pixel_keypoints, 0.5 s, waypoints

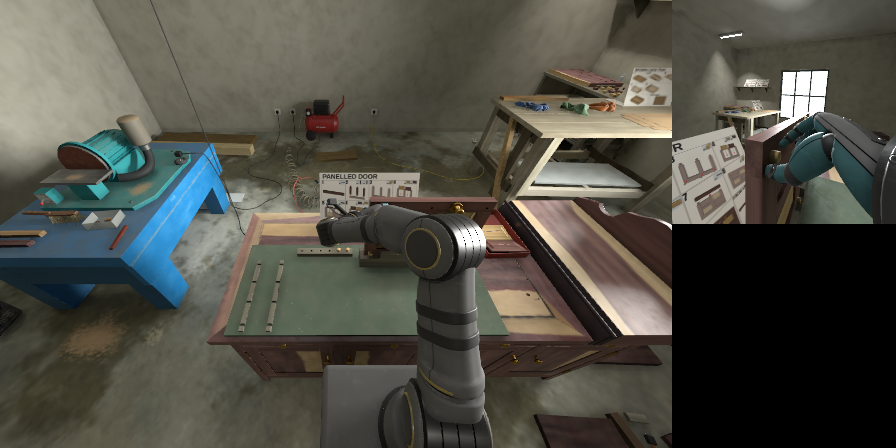R 131 -46 745, 28 -13 95, 91 -29 -31, 16, tips 12 20 105, 13 62 105, 5 36 60. Base. Head 0 45. Camera 806, 0 -71 -71

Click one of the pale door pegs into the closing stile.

R535496465533492473547485469t502498500i500497500m500500503 B500500500
